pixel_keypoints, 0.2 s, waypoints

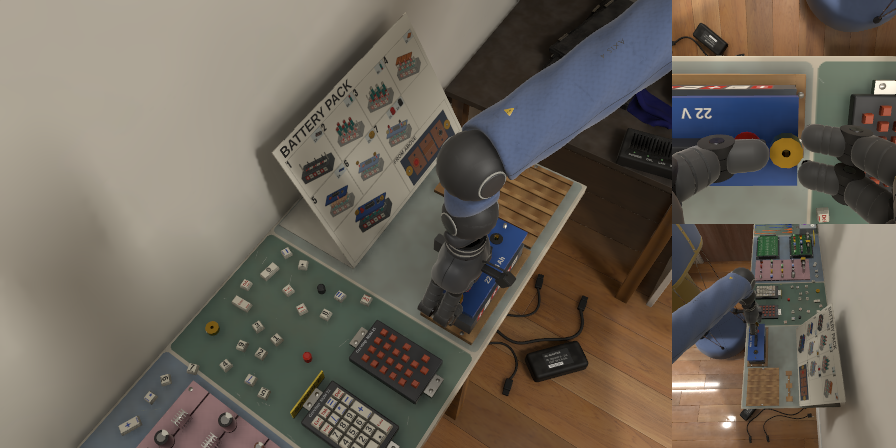R 208 126 1091, 9 54 84, -64 68 -37, 22, tips 0 -23 158, 15 22 160, -15 22 160. Base. Camera 1092, -9 -54 -83

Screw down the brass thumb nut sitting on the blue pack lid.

R624556501620589505615624497t500499501i500500500m500500500 B500500500
